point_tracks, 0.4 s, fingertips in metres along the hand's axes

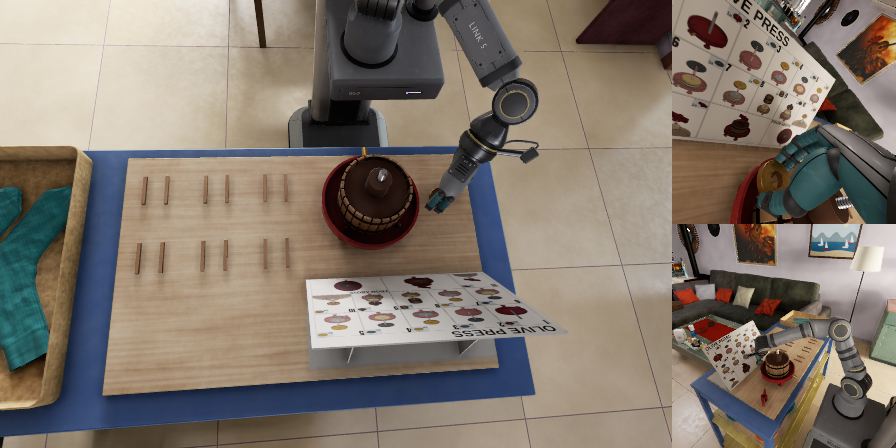R 202 -47 753, -10 32 94, -64 70 -31, 34, tips 13 11 104, 18 58 105, 3 59 106. Base. Camera 1692, 9 -31 -95
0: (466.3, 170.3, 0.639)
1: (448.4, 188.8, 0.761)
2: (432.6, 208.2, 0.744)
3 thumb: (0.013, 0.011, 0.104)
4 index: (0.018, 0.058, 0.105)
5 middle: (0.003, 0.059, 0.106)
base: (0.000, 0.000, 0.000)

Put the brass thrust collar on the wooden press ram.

0: (428.1, 135.7, 0.583)
1: (412.7, 163.8, 0.702)
2: (399.5, 178.7, 0.690)
3 thumb: (0.013, 0.024, 0.102)
4 index: (0.018, 0.050, 0.104)
5 middle: (0.004, 0.053, 0.104)
